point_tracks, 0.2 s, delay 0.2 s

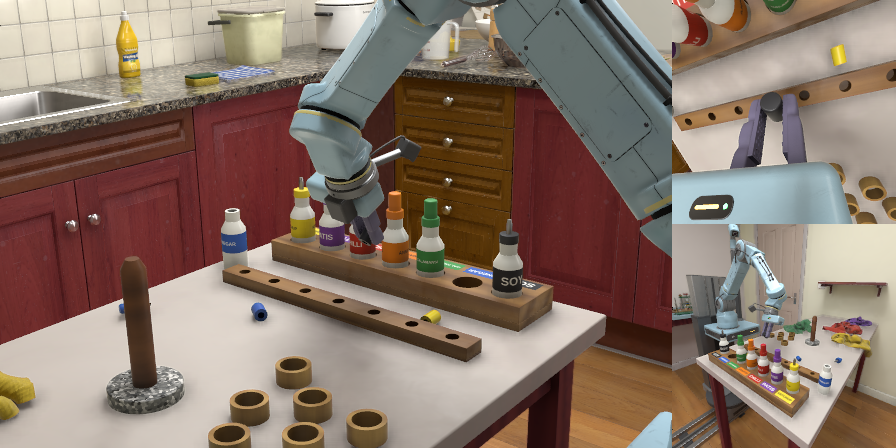R 50 13 1182, 30 72 62, 71 27 -65, 18. Camera 506, -3 -95 -31
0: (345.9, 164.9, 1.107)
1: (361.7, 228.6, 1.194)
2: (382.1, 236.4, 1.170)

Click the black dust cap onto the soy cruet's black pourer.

0: (393.5, 159.8, 1.080)
1: (425.1, 207.7, 1.174)
2: (437.1, 211.1, 1.161)
